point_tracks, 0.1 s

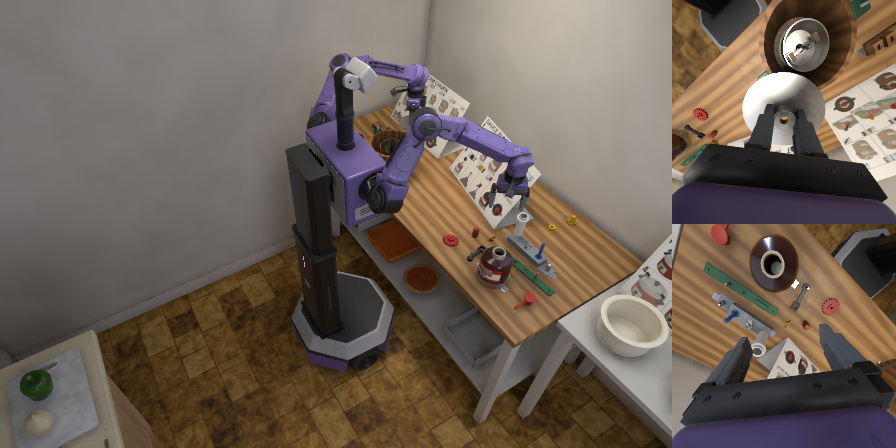R 610 -69 1737, 4 69 73, -98 -13 18, 94. L 327 -441 2057, 4 69 73, 29 -70 65, 29. Base. Camera 2335, -4 -69 -73
0: (512.5, 178.6, 1.650)
1: (521.7, 205.8, 1.727)
2: (488.7, 201.9, 1.748)
10: (414.2, 94.2, 1.970)
11: (413.1, 115.8, 2.073)
12: (410.9, 122.3, 2.041)
base: (0.000, 0.000, 0.000)

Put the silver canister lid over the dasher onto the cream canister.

0: (512.6, 178.8, 1.650)
1: (521.8, 205.9, 1.727)
2: (488.7, 202.1, 1.747)
10: (414.2, 94.2, 1.969)
11: (412.9, 116.5, 2.069)
12: (411.2, 121.6, 2.044)
base: (0.000, 0.000, 0.078)
